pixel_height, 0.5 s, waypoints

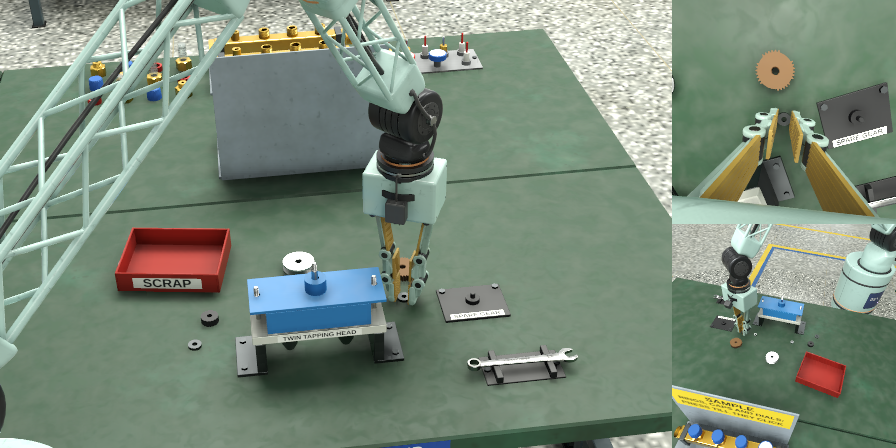R 83 1111 1427, 0 100 0, 95 0 -31, 20. Base. Camera 1137, -2 57 82, 100 3 0

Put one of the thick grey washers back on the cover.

R397244132500483500480 B500500500
